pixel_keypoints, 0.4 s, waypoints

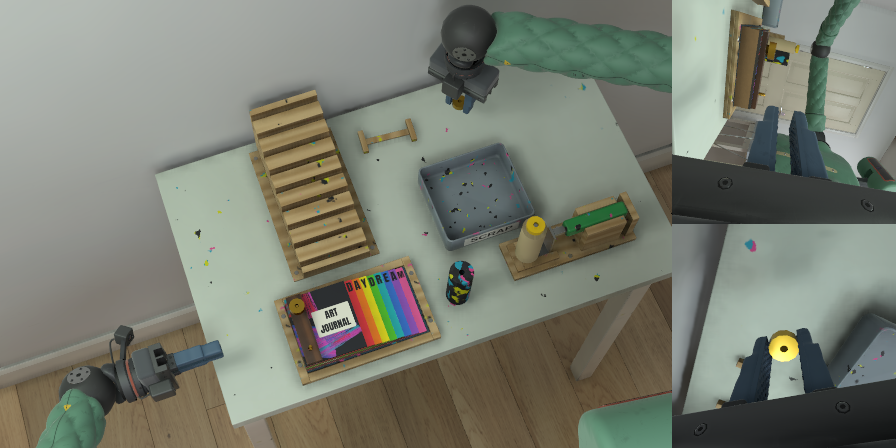R 217 -216 1879, 4 41 91, 83 50 -26, 25. L -194 201 1699, 94 -31 10, -3 -41 -91, 12. Base. Camera 1708, -4 -41 -91

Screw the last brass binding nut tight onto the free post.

R598317465589370465600372470 L306725500377684500380693500 B500500500
